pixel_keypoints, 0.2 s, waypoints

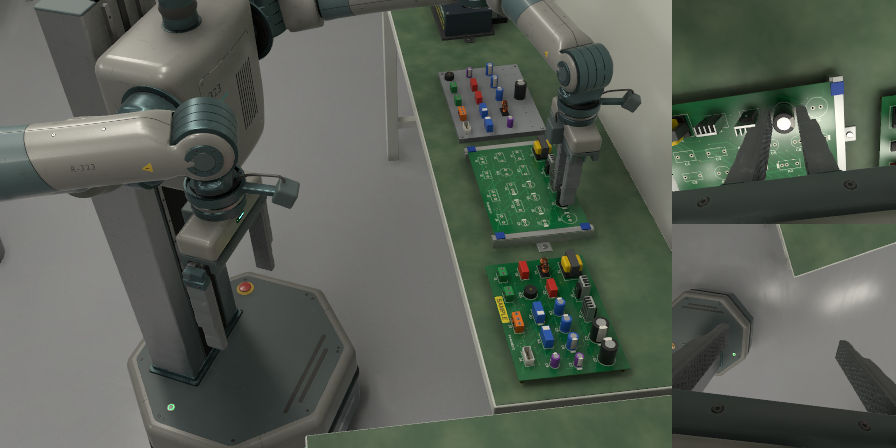R -122 96 1035, 7 72 69, -37 66 -65, 128. L 413 -60 1455, 7 72 69, 8 68 -73, 30. Base. Camera 1039, -7 -72 -69

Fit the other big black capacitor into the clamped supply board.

R390510500430550500379674500 L735364496730457496723431496 B500500500
